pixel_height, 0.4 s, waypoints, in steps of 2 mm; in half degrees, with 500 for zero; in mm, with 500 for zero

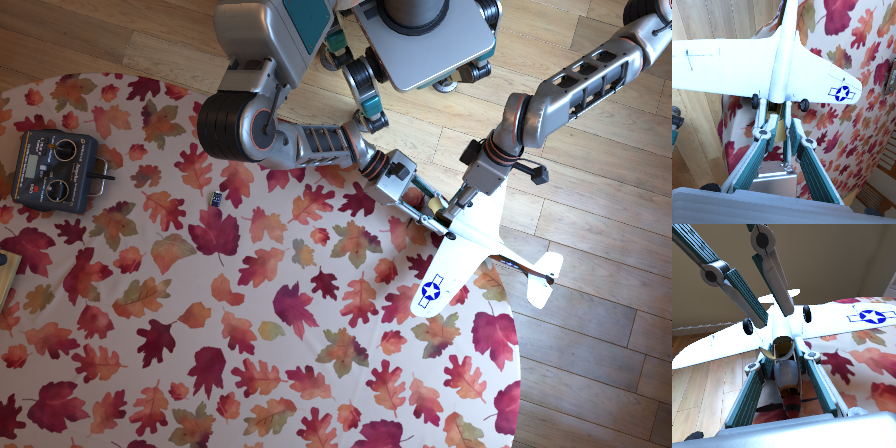R 223 1178 131, 78 32 -54, -49 -24 -84, 35. L 234 1106 148, -27 87 -42, -47 -50 -73, 20. Camera 1990, 0 99 10, 100 0 0

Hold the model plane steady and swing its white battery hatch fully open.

R442218405500500500465 L455206444500500500500
